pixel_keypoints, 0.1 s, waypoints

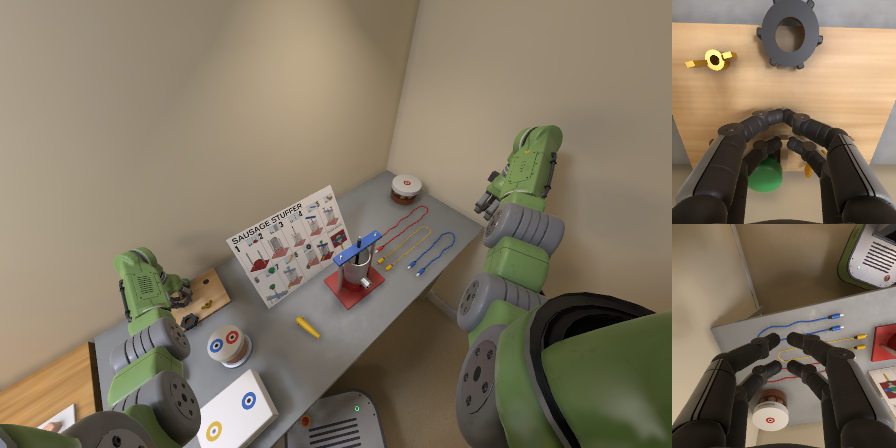R 508 -38 756, 0 66 75, -87 36 -33, 6, tips 18 -11 146, 18 11 147, -18 11 146, -18 -11 146. L -557 277 812, 0 66 75, -78 47 -42, 0, tips 19 3 145, 18 -6 145, -18 -9 146, -18 11 146. Base. Camera 819, 0 -66 -75

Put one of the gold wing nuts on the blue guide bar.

R669439500650481498647483503t500500500i500500500m500501500r500500500 L329592494343619492351611498t500477484i500535475m500537476r500464477 B500500500
